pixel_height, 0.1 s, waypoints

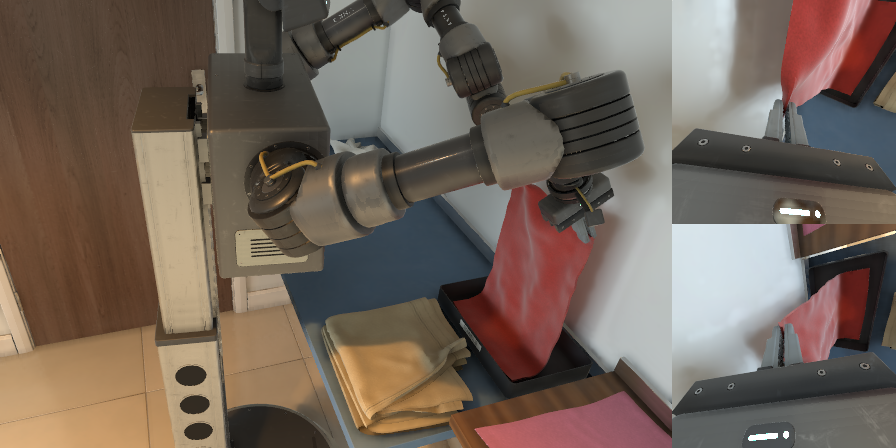R 483 555 832, 52 83 18, -79 55 -27, 4. L 413 555 1033, 53 83 18, -79 55 -27, 6. Base. Camera 924, 3 56 83, 100 -5 0

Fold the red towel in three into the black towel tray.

R595247327500499501496 L528191328501500502501 B500500500
